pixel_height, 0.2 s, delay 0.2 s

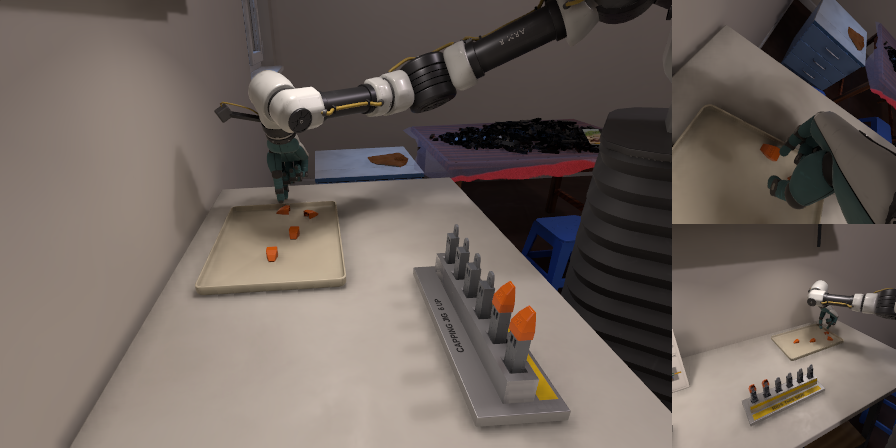R -127 310 785, -1 97 -22, 7 22 97, 16, tips 15 25 124, 15 69 125, 7 44 74, -10 40 66, -21 39 59. Base. Camera 366, -2 44 90, 100 4 0

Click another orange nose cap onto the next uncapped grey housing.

R283201038500500500499t500500500i500500500m500500500r500500500l501500499 B500500500
